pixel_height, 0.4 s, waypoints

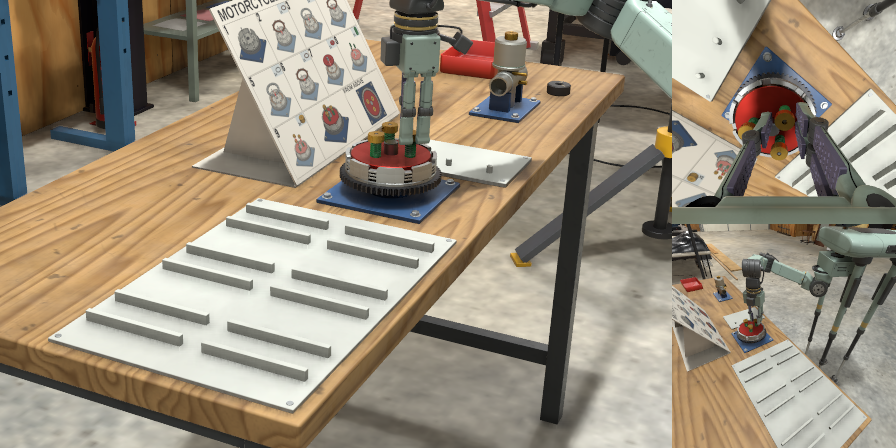R 122 520 1559, 0 100 0, 21 0 -98, 30. Base. Camera 626, 1 40 92, 100 -2 0

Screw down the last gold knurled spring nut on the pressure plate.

R410126107500500500470 B500500500
